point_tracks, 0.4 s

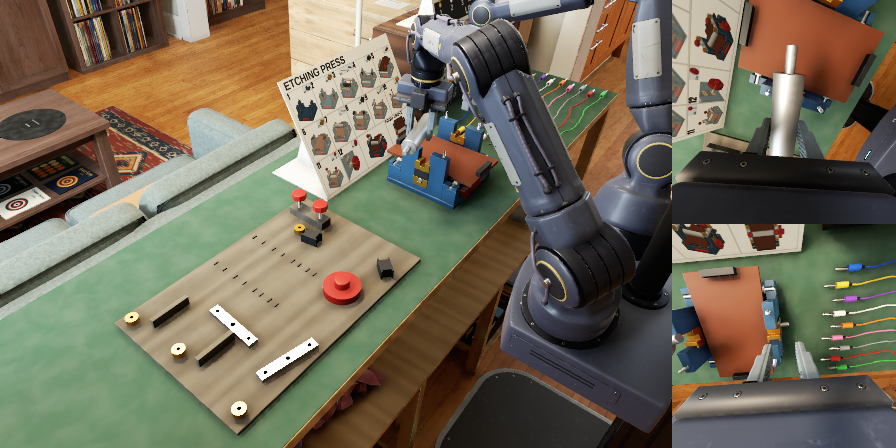R 337 -305 1314, -1 77 64, 63 -49 60, 31. L 189 -208 1185, -1 77 63, 90 28 -33, 35. Base. Camera 773, 1 -77 -64
0: (478.2, 54.8, 1.237)
1: (464.5, 105.1, 1.299)
2: (474.3, 97.9, 1.330)
10: (424.8, 80.8, 1.108)
11: (430.3, 133.8, 1.175)
12: (407.0, 128.3, 1.194)
base: (0.000, 0.000, 0.000)

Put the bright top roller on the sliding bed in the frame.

0: (478.3, 54.8, 1.238)
1: (464.5, 105.1, 1.299)
2: (474.4, 97.9, 1.330)
10: (437.1, 75.0, 1.121)
11: (433.9, 126.4, 1.192)
12: (426.3, 123.7, 1.202)
